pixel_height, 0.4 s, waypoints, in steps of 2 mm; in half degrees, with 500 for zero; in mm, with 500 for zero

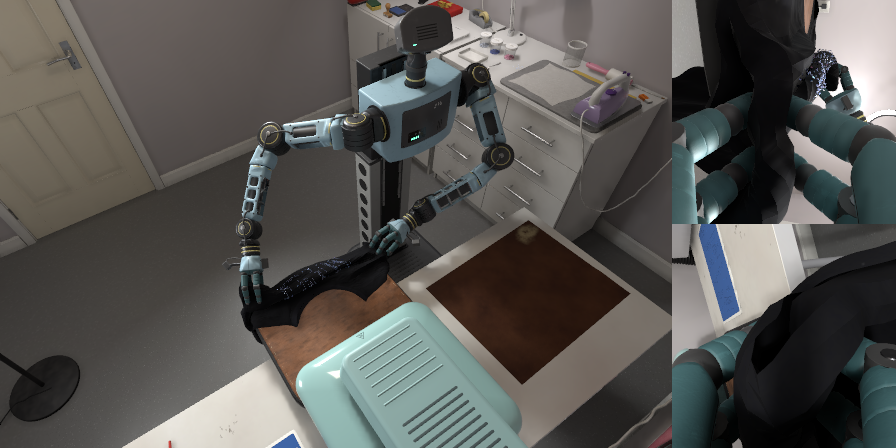R -342 1139 723, 6 53 -84, -3 85 53, 1, tips 18 -5 132, 19 12 132, -19 10 132, -19 -6 132. L 49 1156 912, -80 20 -57, -16 -98 -11, 0, tips 18 0 128, 19 -16 129, -19 -18 130, -19 0 128. Camera 1991, -6 74 67, 100 7 0

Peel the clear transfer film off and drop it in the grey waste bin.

R253298425500500500499t500526483i500463476m500464475r500535474 L375248418500500500499t500485491i500528485m500529484r500475482
